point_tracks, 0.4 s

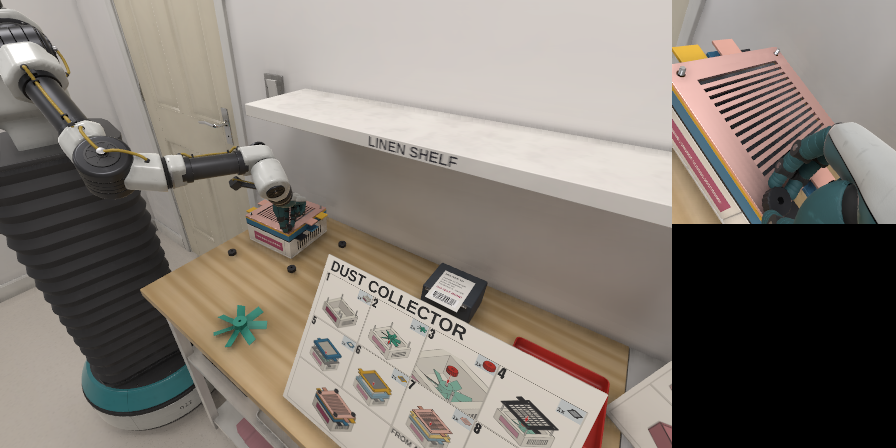R -139 6 957, 1 84 54, 21 -53 82, 16, tips 16 33 123, 24 64 125, 6 64 125, -10 42 57, -22 41 51. Base. Camera 647, -1 -83 -55
0: (282.2, 187.4, 0.892)
1: (284.2, 228.6, 0.943)
2: (288.4, 221.7, 0.972)
3: (0.016, 0.033, 0.123)
4: (0.024, 0.064, 0.125)
5: (0.006, 0.064, 0.125)
6: (-0.010, 0.042, 0.057)
7: (-0.022, 0.041, 0.051)
base: (0.000, 0.000, 0.000)

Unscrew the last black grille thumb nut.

0: (283.0, 187.1, 0.891)
1: (286.6, 228.6, 0.941)
2: (287.3, 220.8, 0.974)
3: (0.016, 0.029, 0.124)
4: (0.024, 0.067, 0.125)
5: (0.006, 0.067, 0.125)
6: (-0.010, 0.041, 0.056)
